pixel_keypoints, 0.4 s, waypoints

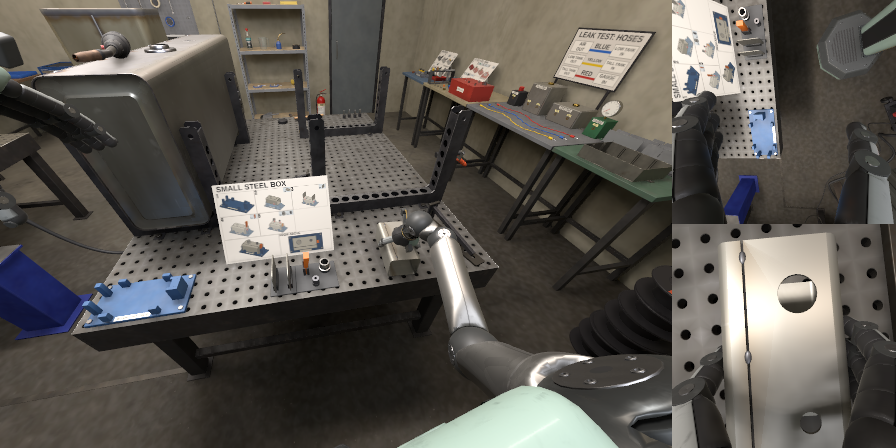R 233 74 929, -4 32 95, 100 -7 7, 104, tips 0 -61 145, 23 60 147, 0 60 147, -23 60 147. L -363 -69 315, 22 63 74, 3 76 -65, 126, tips 0 76 145, 23 -74 147, 0 -74 147, -23 -74 147. Base. Head -20 41. Camera 738, 0 -75 -66

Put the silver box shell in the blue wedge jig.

R567501469544518474572516472t500534500i500479501m500479501r500479501 L113267502176479502258375501 B500500500
